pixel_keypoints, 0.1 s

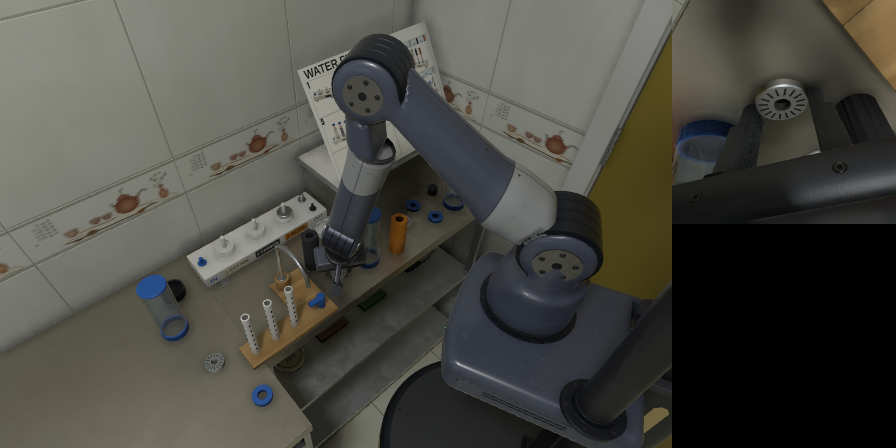R 6 110 1046, -4 38 92, -99 14 -10, 41. Base. Camera 1614, -3 -71 -71

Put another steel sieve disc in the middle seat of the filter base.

R502534481510557483490561483
